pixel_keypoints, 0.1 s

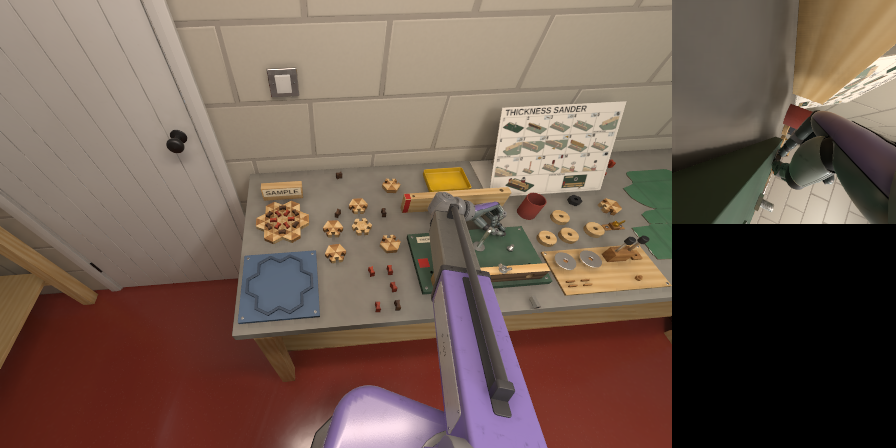R 524 21 990, 72 70 -2, 62 -63 48, 0, tips 15 40 123, 16 63 122, 6 35 82, -8 30 71, -17 31 63. Base. Camera 831, 0 -60 -80

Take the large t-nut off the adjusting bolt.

R635469499661511499663505499t500506498i501496499m501499497r500500499l501500501 B500500500
